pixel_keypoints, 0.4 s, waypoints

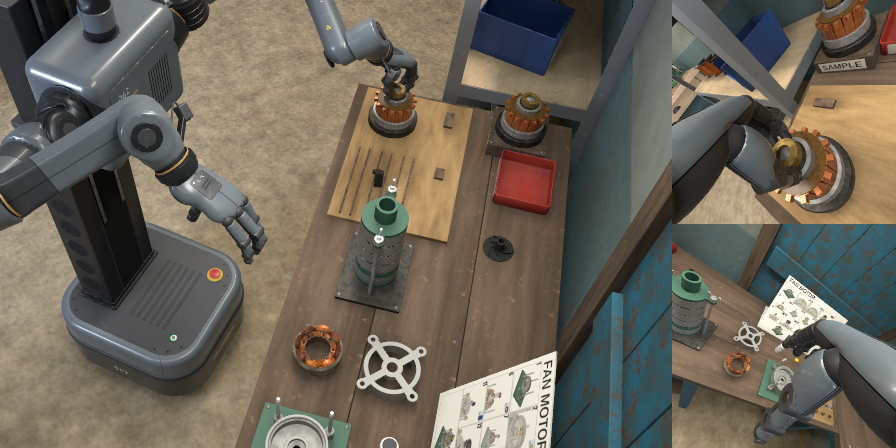R -177 7 1180, -5 60 80, 91 36 -20, 96, tips 17 -13 122, 29 106 123, 6 107 125, -18 107 121. L 148 -326 1782, -6 59 81, -78 48 -41, 33, tips 18 -22 124, 26 -72 125, 6 -71 124, -13 -40 62. Base. Camera 2143, 5 -60 -80

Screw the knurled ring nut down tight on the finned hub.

R384433500358486500421525500 L566241500552296507568300494t500486497i499508499m500505499r500499495 B500500500
